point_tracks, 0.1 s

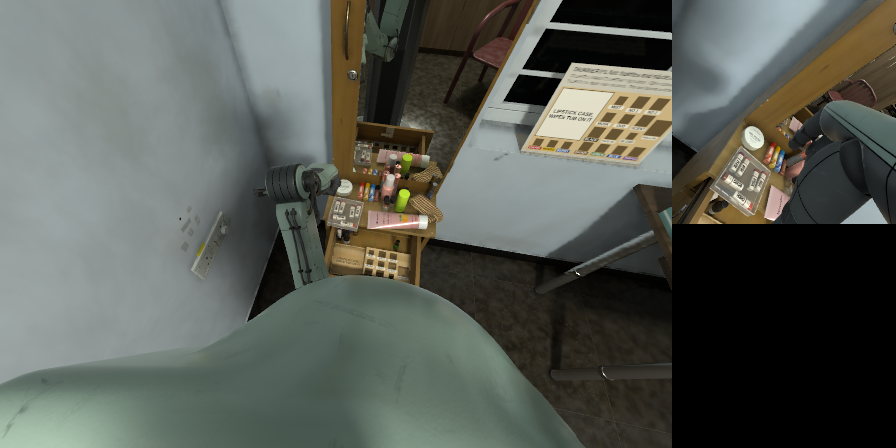R -36 -71 769, 18 50 85, 25 -86 45, 83, tips 20 -13 148, 20 125 148, 7 53 91, -13 48 86. Base. Camera 1005, 0 -51 -86
0: (311.4, 170.4, 0.667)
1: (317.2, 213.5, 0.746)
2: (326.9, 183.9, 0.792)
3: (0.020, -0.013, 0.148)
4: (0.020, 0.125, 0.148)
5: (0.007, 0.053, 0.091)
6: (-0.013, 0.048, 0.086)
base: (0.000, 0.000, 0.000)

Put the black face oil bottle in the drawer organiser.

0: (311.4, 170.5, 0.667)
1: (317.3, 213.4, 0.746)
2: (326.8, 184.1, 0.792)
3: (0.019, -0.013, 0.148)
4: (0.020, 0.121, 0.149)
5: (0.007, 0.053, 0.090)
6: (-0.013, 0.048, 0.080)
